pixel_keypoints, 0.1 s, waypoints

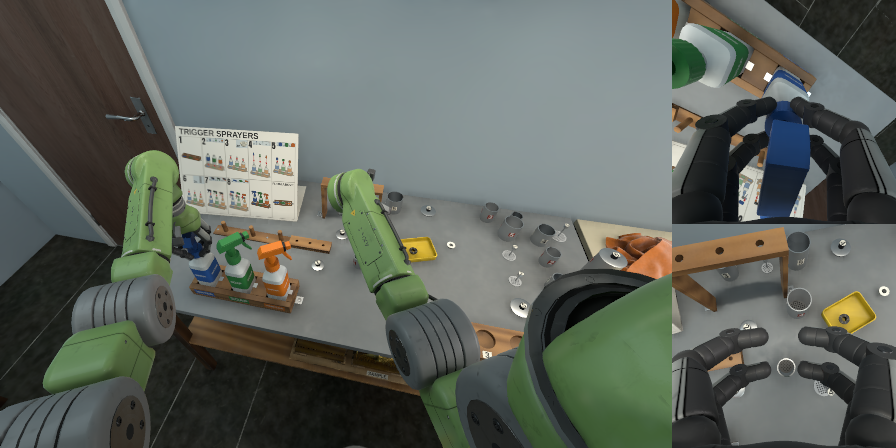R 84 -25 846, 21 15 97, 93 28 -25, 25, tips 18 -21 131, 18 20 131, -18 21 131, -18 -21 131. L -367 66 801, 0 67 74, -95 24 -22, 12, tips 19 13 146, 18 -15 145, -18 -14 145, -18 14 146. Base. Head -22 48. Camera 812, 0 -67 -74

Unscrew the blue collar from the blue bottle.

R523471500522481500537488500i500500500m500501500r500500500 L342488500356539497362532502t499489495i500515494m500515494r500483493 B500500500 E502501
